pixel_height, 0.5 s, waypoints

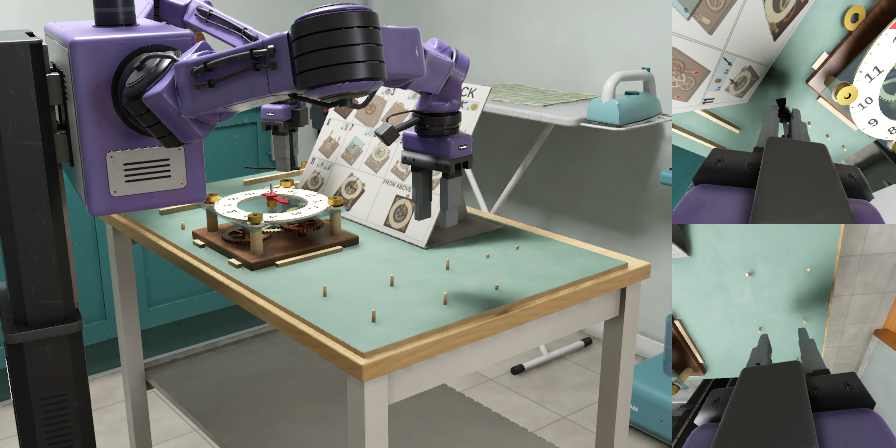R 138 370 1216, 0 100 0, 67 0 -74, 40. L -107 395 1669, 1 100 0, -47 0 -88, 18. Base. Camera 501, -1 30 95, 100 2 0

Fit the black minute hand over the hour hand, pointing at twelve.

R435214131 L281158131501597501482 B500500500
